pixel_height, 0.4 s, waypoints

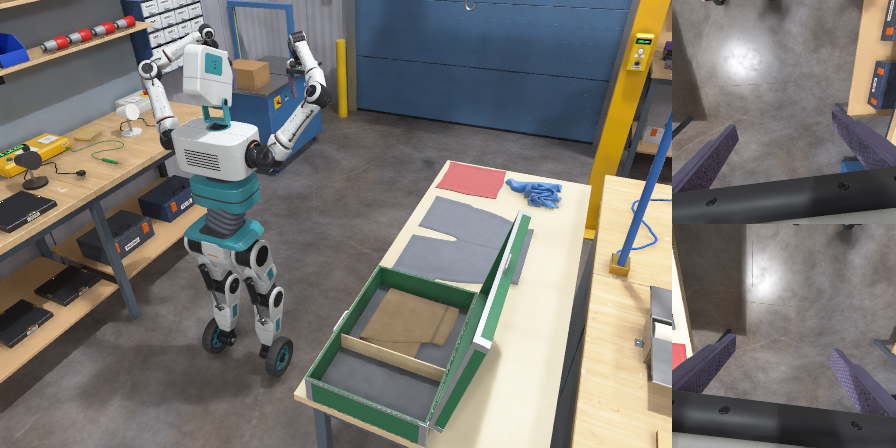R -155 780 2117, 8 99 15, -88 0 48, 128. L -573 781 2313, 6 99 16, -93 0 36, 128. Base. Camera 1319, -2 57 82, 100 4 0

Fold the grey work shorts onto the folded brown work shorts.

R307096539500500500500 L221085539500500500500 B528500500
